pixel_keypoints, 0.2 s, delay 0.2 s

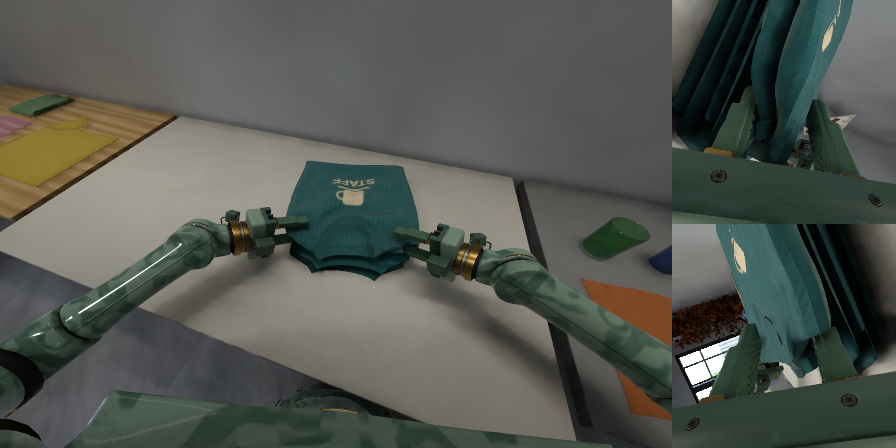R 148 36 506, -74 -25 63, 26 75 60, 40. L -83 10 525, 83 -12 55, 32 -70 -64, 40. Base. Camera 487, 0 -62 -78

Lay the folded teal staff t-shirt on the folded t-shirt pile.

R640565467578519469579550478 L394526476453499475447528485 B500500500
